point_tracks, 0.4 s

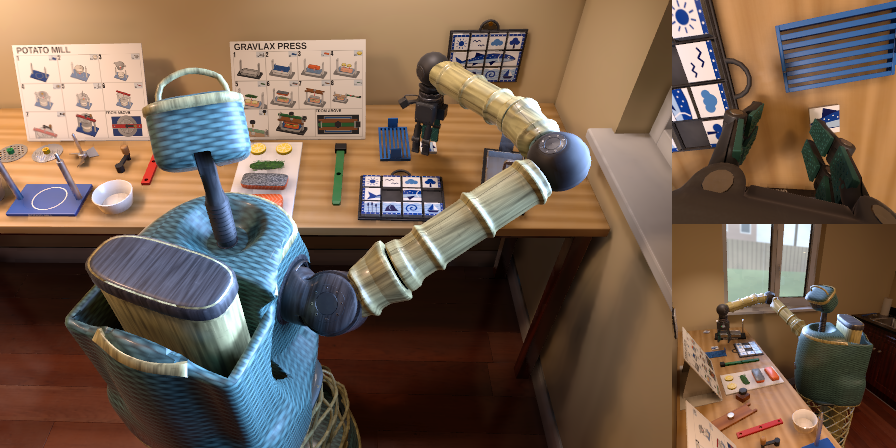R 261 -240 1522, 3 71 70, 47 -63 62, 62. Base. Camera 997, -4 -70 -71
0: (428.3, 105.0, 1.438)
1: (419.3, 148.5, 1.496)
2: (429.5, 133.5, 1.547)
base: (0.000, 0.000, 0.000)

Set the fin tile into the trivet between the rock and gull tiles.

0: (431.8, 97.1, 1.489)
1: (428.9, 140.1, 1.545)
2: (427.5, 124.2, 1.603)
